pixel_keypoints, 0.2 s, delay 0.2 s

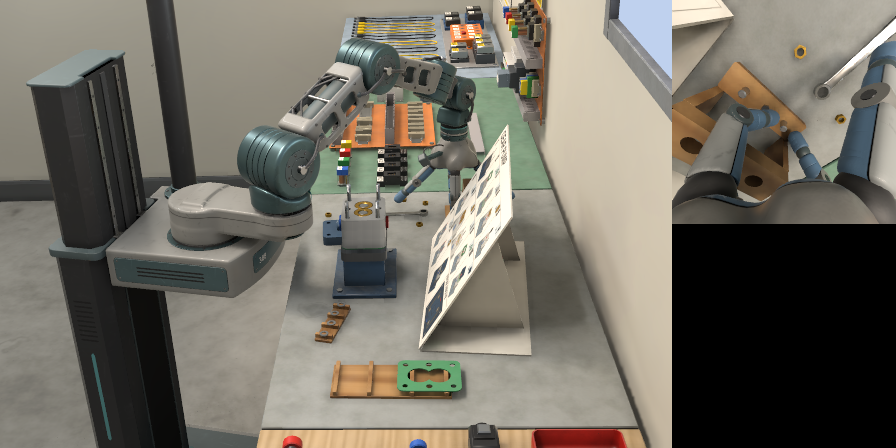R 266 -48 2059, 6 89 44, 6 -45 89, 25, tips 0 -22 158, 124 0 138, 0 22 158, -124 0 138. Base. Camera 1713, -5 -90 -44

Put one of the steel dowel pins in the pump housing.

R616393500617471503616464496t500510500i500500499m500491500r500500500 B500500500
